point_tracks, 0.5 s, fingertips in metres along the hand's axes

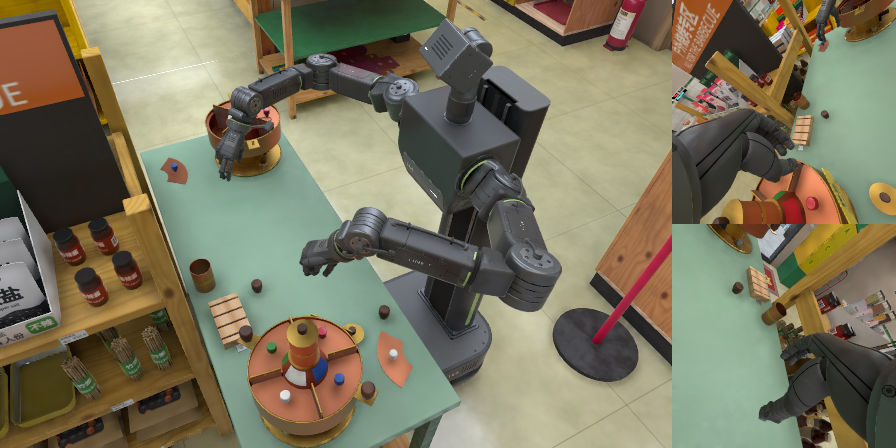R -302 -162 1480, -17 61 78, -36 69 -62, 66, tips 12 0 105, 20 78 105, 5 78 105, -8 34 55, -18 32 50. L -33 99 1072, -1 68 74, 94 26 -22, 10, tips 12 -28 104, 20 -51 105, 6 -51 105, -9 -34 56, -19 -34 49. Base. Camera 1170, 1 -68 -74
0: (232.6, 137.3, 1.387)
1: (239.0, 158.6, 1.506)
2: (224.6, 176.9, 1.453)
3 thumb: (0.012, 0.000, 0.105)
4 index: (0.020, 0.078, 0.105)
5 middle: (0.005, 0.078, 0.105)
6 ring: (-0.008, 0.034, 0.055)
7 little: (-0.018, 0.032, 0.050)
10: (318.8, 232.1, 0.984)
11: (326.1, 271.7, 1.069)
12: (312.8, 267.6, 1.076)
13 thumb: (0.012, -0.028, 0.104)
14 index: (0.020, -0.051, 0.105)
15 middle: (0.006, -0.051, 0.105)
16 ring: (-0.009, -0.034, 0.056)
17 little: (-0.019, -0.034, 0.049)
base: (0.000, 0.000, 0.000)

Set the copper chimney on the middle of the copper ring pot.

0: (218.5, 182.1, 1.312)
1: (223.1, 199.3, 1.433)
2: (207.2, 220.0, 1.379)
4 index: (0.020, 0.079, 0.105)
5 middle: (0.005, 0.079, 0.105)
7 little: (-0.018, 0.032, 0.049)
10: (318.9, 232.4, 0.984)
11: (326.2, 271.9, 1.069)
12: (312.8, 267.8, 1.076)
13 thumb: (0.012, -0.027, 0.104)
15 middle: (0.005, -0.051, 0.105)
16 ring: (-0.009, -0.034, 0.055)
17 little: (-0.018, -0.034, 0.049)
